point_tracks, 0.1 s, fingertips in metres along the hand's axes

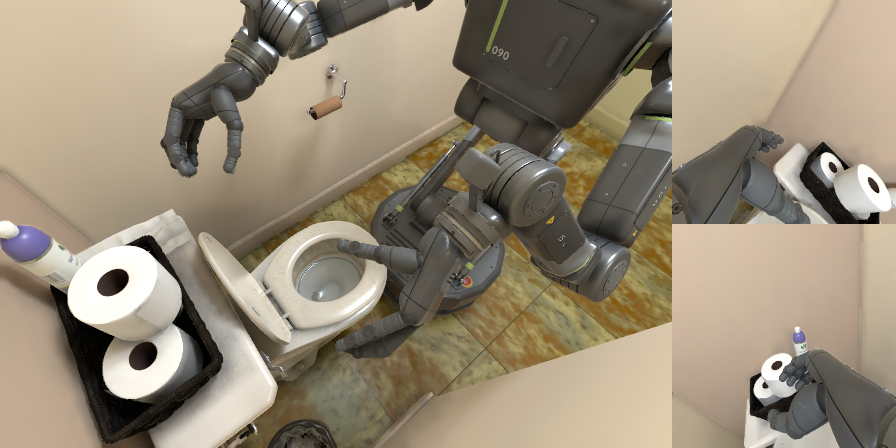R -173 -80 448, 6 100 5, -100 7 -5, 42, tips 15 19 124, 21 76 125, 4 77 125, -12 78 122, -28 80 109. L 13 84 399, -87 16 46, -1 -95 30, 96, tips 15 12 123, 21 -106 124, 4 -106 125, -13 -107 122, -28 -104 102. Camera 1350, 3 -53 -85
0: (199.4, 73.2, 0.442)
1: (230.2, 162.5, 0.449)
2: (183.1, 165.2, 0.446)
3 thumb: (0.015, 0.019, 0.124)
4 index: (0.021, 0.076, 0.125)
5 middle: (0.004, 0.077, 0.125)
6 ring: (-0.012, 0.078, 0.122)
7 little: (-0.028, 0.080, 0.109)
10: (449.0, 285.9, 0.344)
11: (344.9, 245.9, 0.417)
12: (347.0, 344.4, 0.382)
13 thumb: (0.015, 0.012, 0.123)
14 index: (0.021, -0.106, 0.124)
15 middle: (0.004, -0.106, 0.125)
16 ring: (-0.013, -0.107, 0.122)
17 little: (-0.028, -0.104, 0.102)

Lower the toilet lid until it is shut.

0: (191.0, 110.2, 0.469)
1: (227.3, 192.5, 0.494)
2: (181.0, 197.2, 0.484)
3 thumb: (0.015, 0.017, 0.124)
4 index: (0.021, 0.077, 0.125)
5 middle: (0.004, 0.076, 0.125)
6 ring: (-0.012, 0.077, 0.122)
10: (417.7, 296.1, 0.375)
11: (327.1, 264.8, 0.454)
12: (333.2, 355.9, 0.416)
